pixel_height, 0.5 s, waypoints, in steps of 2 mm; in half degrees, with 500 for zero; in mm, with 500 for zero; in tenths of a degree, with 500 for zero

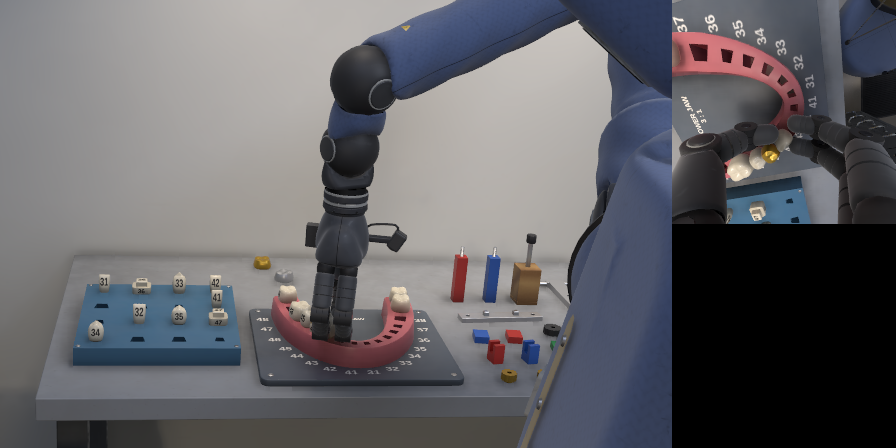R 38 571 1337, -1 100 0, -13 0 -99, 11, tips 0 -18 159, 15 13 159, -15 17 160. Base. Camera 1420, 2 30 95, 100 -7 0

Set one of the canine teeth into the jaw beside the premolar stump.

R334333423500500500497t500501499i500501500m500498498 B500500500
